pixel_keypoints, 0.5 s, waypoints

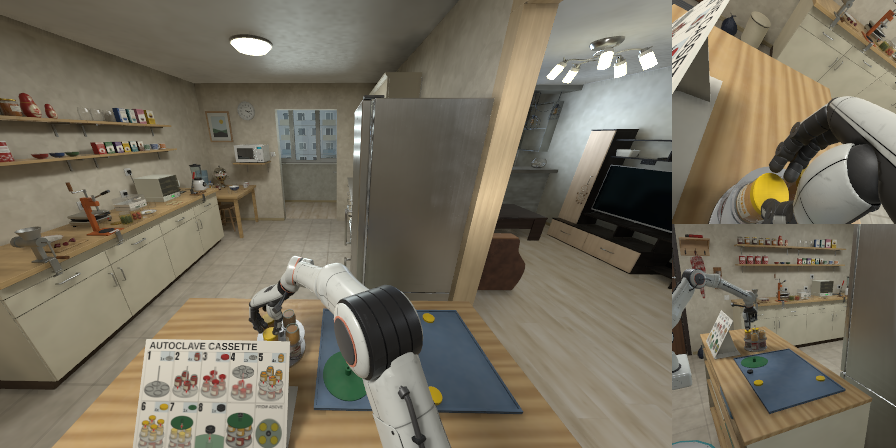R -243 376 810, 0 93 37, -94 -13 32, 32, tips 22 40 177, 34 93 178, 9 93 178, -14 57 94, -30 55 85. Base. Camera 819, 0 -93 -37

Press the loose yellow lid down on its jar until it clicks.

R428617504435657510430654498t500511499i499489499m500489499r500500498l500501498 B500500500
